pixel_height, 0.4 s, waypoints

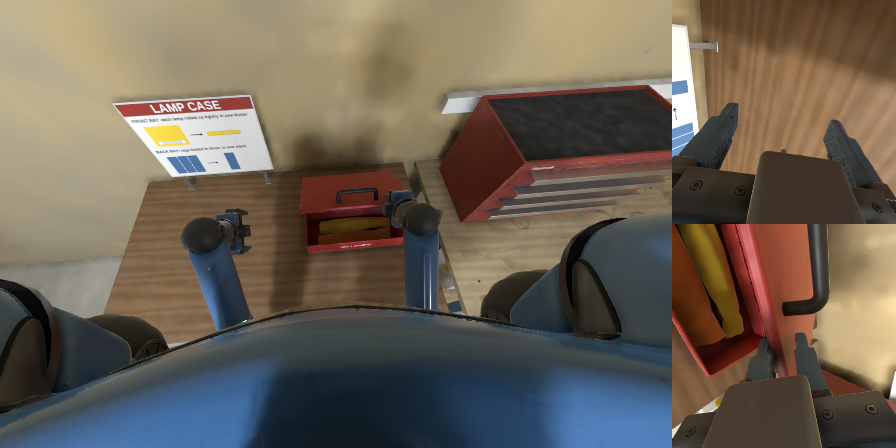R 168 594 382, -8 73 68, -7 -68 73, 25. L -279 613 290, -5 88 46, 9 47 -88, 94. Base. Head -6 63. Camera 834, 0 89 46, 100 0 0

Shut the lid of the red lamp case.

R388210212501500500503 L243230220 B500500500
